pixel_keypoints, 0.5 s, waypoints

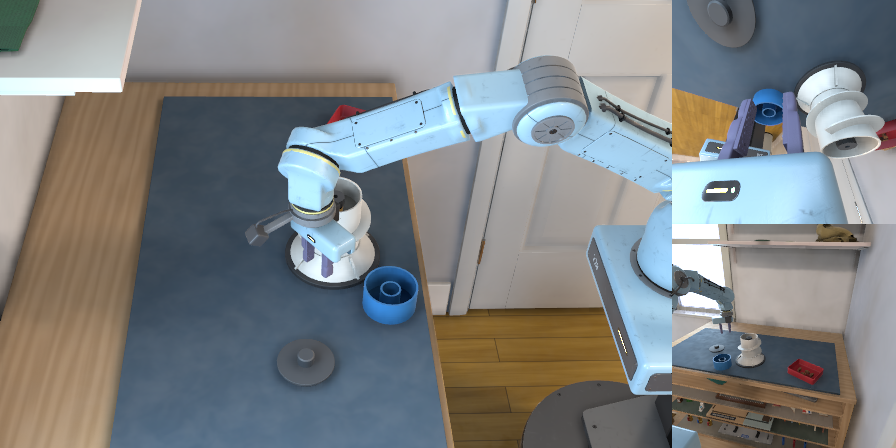R -39 49 1400, -3 72 69, -66 -53 53, 33. Base. Camera 1158, 4 -72 -69

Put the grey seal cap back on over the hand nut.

R461597500474685503447661498 B500500500
